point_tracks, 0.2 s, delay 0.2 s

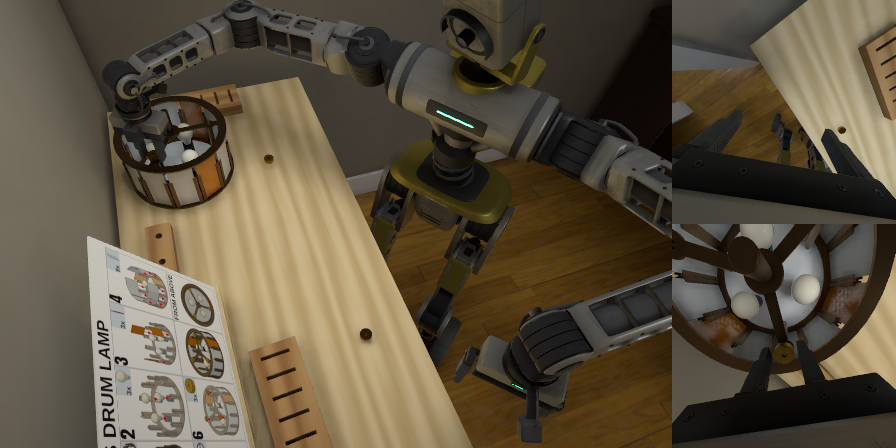R -430 -165 1094, -4 58 82, 98 18 -8, 35. L 248 260 719, -4 58 81, -89 -38 23, 110. Base. Camera 969, 4 -58 -81
0: (136.0, 113.5, 0.996)
1: (140.7, 150.7, 1.097)
2: (163.0, 154.8, 1.092)
10: (524.8, 365.9, 0.621)
11: (455.6, 372.2, 0.734)
12: (537.6, 411.6, 0.704)
base: (0.000, 0.000, 0.000)

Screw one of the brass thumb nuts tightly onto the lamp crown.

0: (136.3, 113.4, 0.997)
1: (141.0, 158.1, 1.084)
2: (162.6, 147.7, 1.106)
10: (524.8, 365.7, 0.621)
11: (455.7, 372.1, 0.734)
12: (537.7, 411.5, 0.704)
